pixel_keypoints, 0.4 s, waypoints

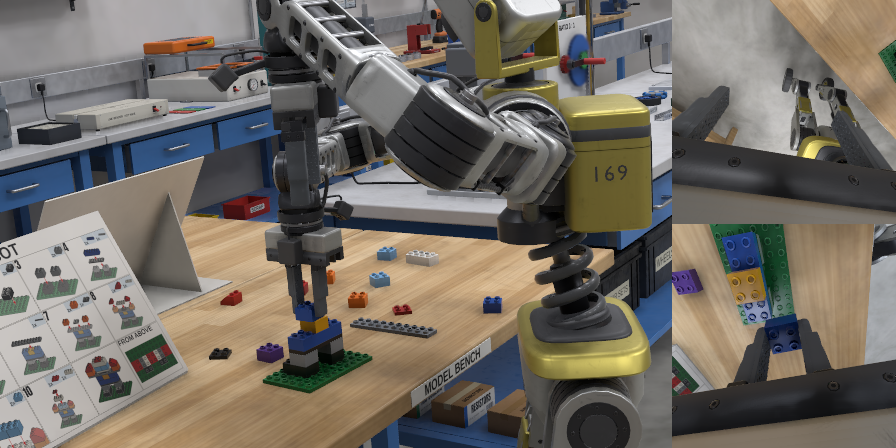R -40 125 1688, 9 97 22, 82 6 -57, 30. L -35 -47 1301, 8 97 23, 9 -24 97, 110. Base. Camera 628, -8 -97 -23

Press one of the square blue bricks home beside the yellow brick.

R455522519457633514467636523 L460286500 B500500500
